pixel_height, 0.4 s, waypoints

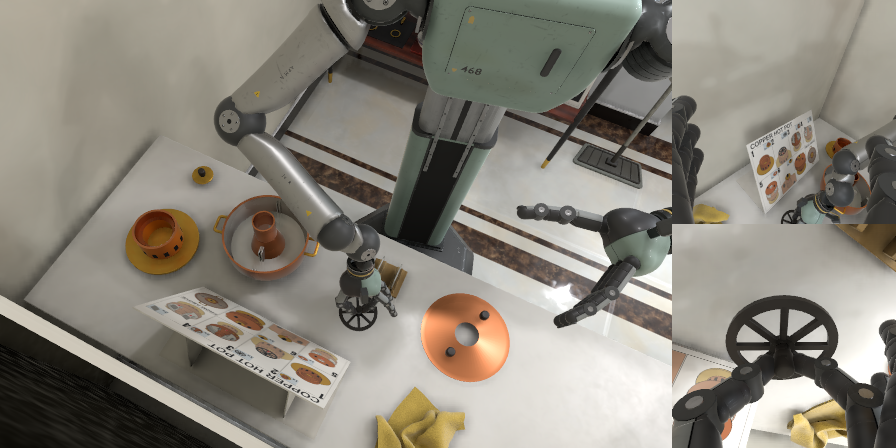R 93 1130 346, 5 95 -30, 99 0 15, 9, tips 0 -14 144, 23 79 145, 0 12 146, -23 79 145. L 304 595 248, -96 18 -23, -25 -13 96, 126, tips 0 76 145, 23 -74 147, 0 -74 147, -23 -74 147. Base. Camera 1210, 3 89 45, 100 -3 0

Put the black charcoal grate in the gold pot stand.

R302289151501543500491t500520490i500500500m500469482r500500500 L549262614500500500500 B500500500
